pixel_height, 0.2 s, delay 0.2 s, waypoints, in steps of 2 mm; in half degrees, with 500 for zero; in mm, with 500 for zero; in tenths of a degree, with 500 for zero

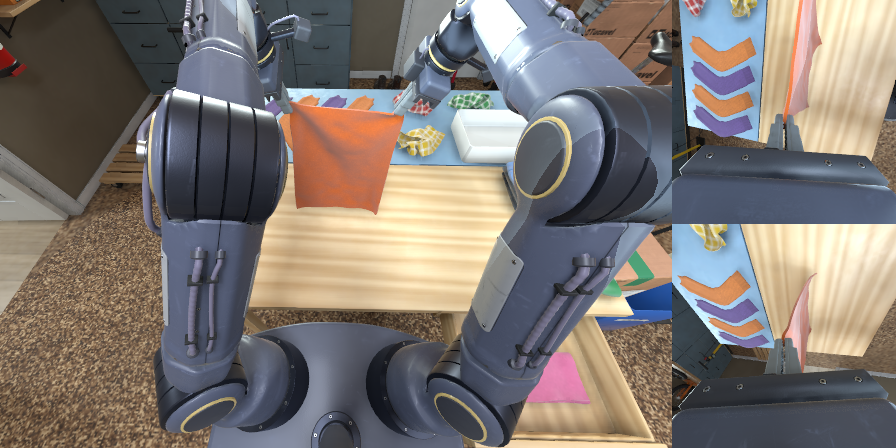R 139 345 516, -33 90 27, -8 26 -96, 2. L -106 345 523, 21 94 26, 0 26 -96, 3. Base. Camera 1527, 0 84 54, 100 0 0

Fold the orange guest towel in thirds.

R400107591500501500498 L286105591500500500498 B500500500
